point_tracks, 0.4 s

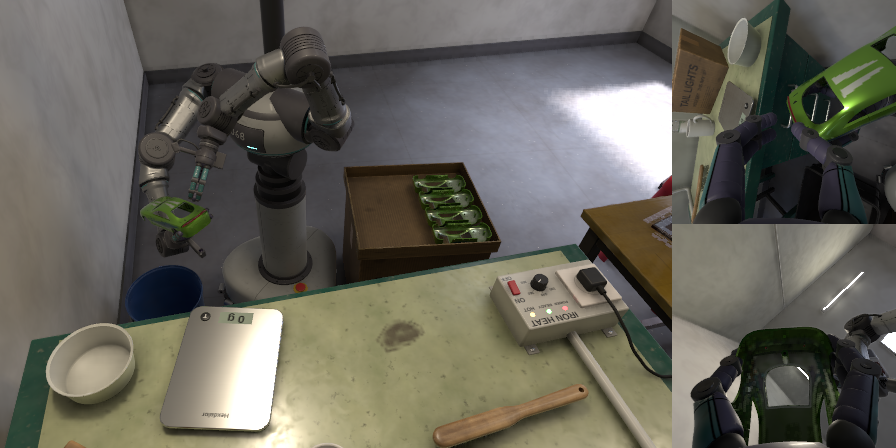R -295 0 962, 54 -26 -80, 60 -55 58, 64, tips 0 -38 96, 8 37 96, -8 38 97. L -284 -57 933, -24 96 -11, -29 4 96, 12, tips 0 12 96, 8 -11 96, -8 -11 97. Camera 1491, 3 -71 -70
0: (177.5, 236.5, 1.058)
1: (176.9, 234.4, 0.938)
2: (208.3, 212.0, 0.987)
3: (0.000, -0.038, 0.096)
4: (0.008, 0.037, 0.096)
5: (-0.008, 0.038, 0.097)
10: (210.0, 138.4, 0.947)
11: (194.0, 195.5, 0.948)
12: (194.0, 193.9, 0.918)
13: (0.000, 0.012, 0.096)
14: (0.008, -0.011, 0.096)
15: (-0.008, -0.011, 0.097)

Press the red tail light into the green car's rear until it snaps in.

0: (177.4, 236.3, 1.058)
1: (179.8, 232.3, 0.942)
2: (205.6, 213.9, 0.982)
3: (0.000, 0.000, 0.088)
4: (0.008, 0.011, 0.093)
5: (-0.008, 0.004, 0.093)
10: (216.7, 136.8, 0.916)
11: (200.0, 195.0, 0.942)
12: (201.3, 195.6, 0.888)
13: (0.000, 0.026, 0.096)
14: (0.008, -0.025, 0.096)
15: (-0.008, -0.025, 0.097)
